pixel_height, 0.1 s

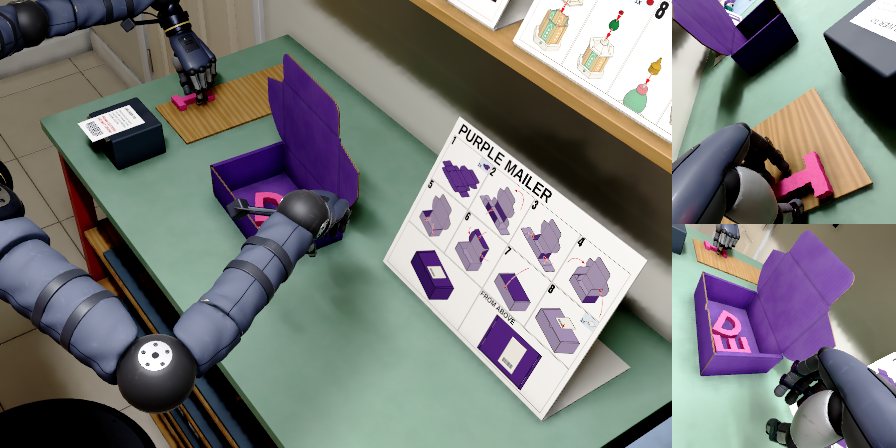R -42 1033 1118, 3 98 17, 18 -17 97, 24, tips 15 28 125, 21 66 125, 4 66 125, -12 67 121, -28 69 109. L -322 1159 1729, 0 100 0, -63 0 78, 19, tips 15 -23 124, 15 -71 126, 6 -43 74, -10 -40 67, -21 -39 59. Base. Camera 1182, 0 67 75, 100 1 0

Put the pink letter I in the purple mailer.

R313239149t500501500i500500500m500500499r500500500l500500500 L192094023500500500498t500497500i500502500m500500500r500500500l500500500
